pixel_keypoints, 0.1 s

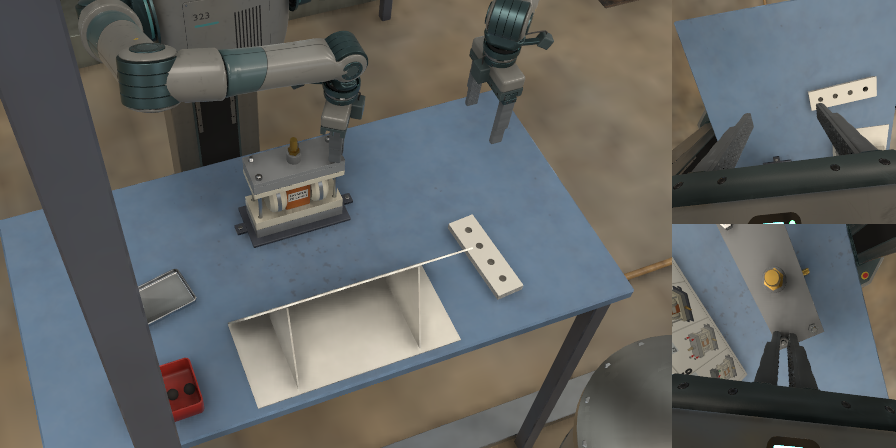R 0 -143 1766, -5 59 81, 20 -79 58, 12. L 297 -213 1782, -4 59 81, 36 76 -54, 98. Base. Camera 2420, 3 -59 -81

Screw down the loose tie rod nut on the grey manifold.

R503330500496397502506387498 L657277500 B500500500
